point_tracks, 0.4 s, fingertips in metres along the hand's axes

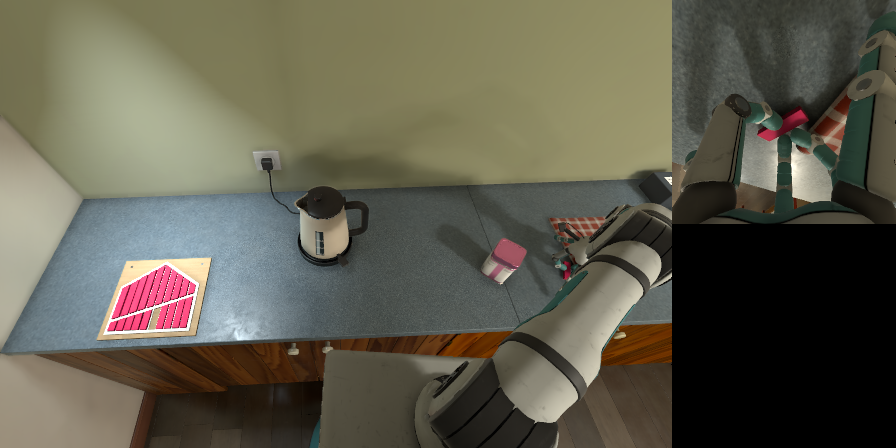R 728 145 1001, -1 60 80, 93 30 -21, 16, tips 0 -17 133, 111 -36 131, 9 13 133, -9 13 134, -113 -37 129. Base. Camera 905, 0 -59 -81
0: (592.3, 248.8, 0.905)
1: (561.1, 267.5, 1.005)
2: (573.7, 271.2, 0.997)
3 thumb: (0.000, -0.017, 0.133)
4 index: (0.111, -0.036, 0.131)
5 middle: (0.009, 0.013, 0.133)
6 ring: (-0.009, 0.013, 0.134)
7 little: (-0.113, -0.037, 0.129)
base: (0.000, 0.000, 0.000)

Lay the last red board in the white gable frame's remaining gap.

0: (596.5, 243.9, 0.884)
1: (564.5, 263.7, 0.984)
2: (576.9, 267.2, 0.976)
3 thumb: (0.000, -0.016, 0.132)
6 ring: (-0.009, 0.013, 0.132)
7 little: (-0.109, -0.036, 0.133)
